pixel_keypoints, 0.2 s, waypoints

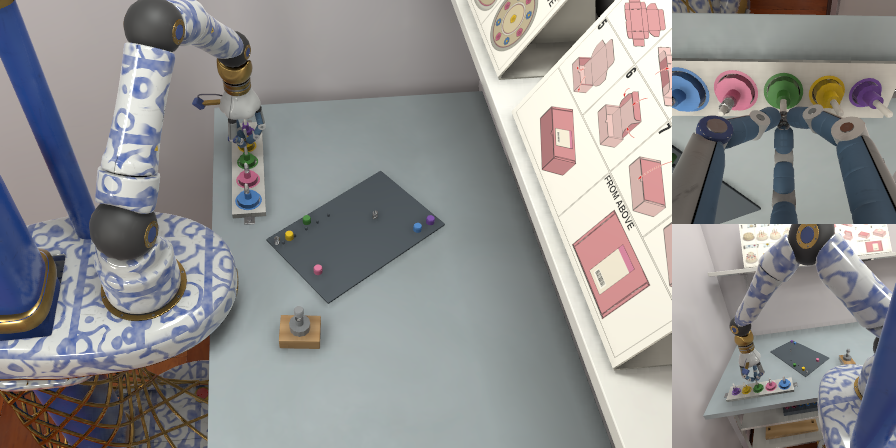R -214 -200 1662, 0 65 76, 40 -70 60, 8, tips 0 -12 146, 10 6 146, -10 6 146. Base. Camera 1220, 0 -65 -76

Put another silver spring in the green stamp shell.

R403316503406379504410371501t500506497i493496496m506497497 B500500500
